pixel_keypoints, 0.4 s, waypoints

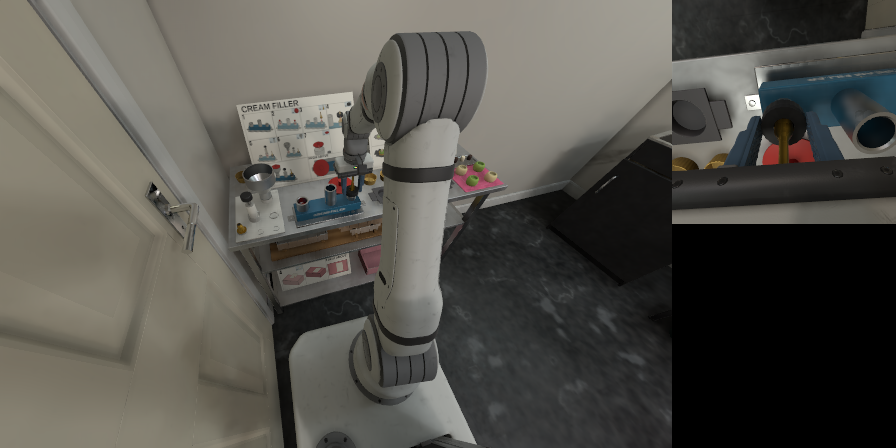R 54 -119 765, 0 64 77, -97 20 -17, 45. Camera 593, 0 -64 -77

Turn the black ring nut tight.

R517402500522452479509442521
